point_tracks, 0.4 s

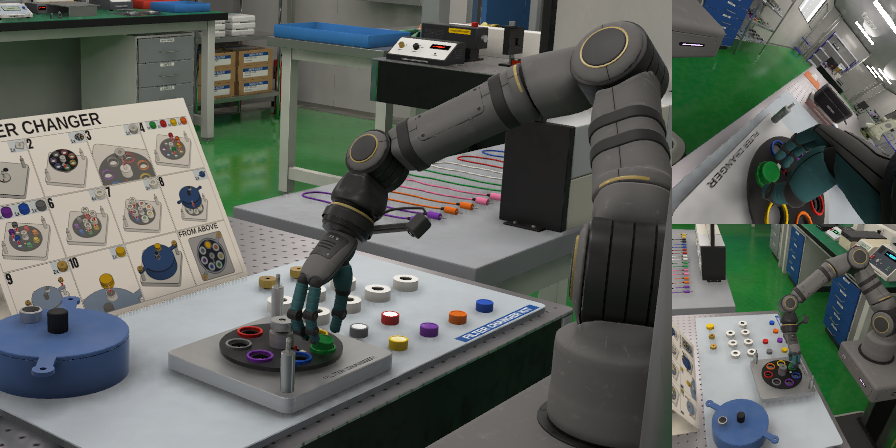R -16 125 1342, -4 96 26, -67 17 -73, 31, tips 12 16 105, 20 60 105, 5 60 105. Base. Camera 537, 4 -97 -26
0: (325.0, 231.0, 1.311)
1: (335.7, 322.3, 1.360)
2: (307.0, 332.4, 1.323)
3: (0.012, 0.016, 0.105)
4: (0.020, 0.060, 0.105)
5: (0.005, 0.060, 0.105)
base: (0.000, 0.000, 0.000)

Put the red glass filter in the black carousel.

0: (352.8, 208.6, 1.374)
1: (366.1, 297.4, 1.421)
2: (331.3, 304.5, 1.390)
3: (0.013, 0.016, 0.104)
4: (0.020, 0.062, 0.105)
5: (0.005, 0.062, 0.105)
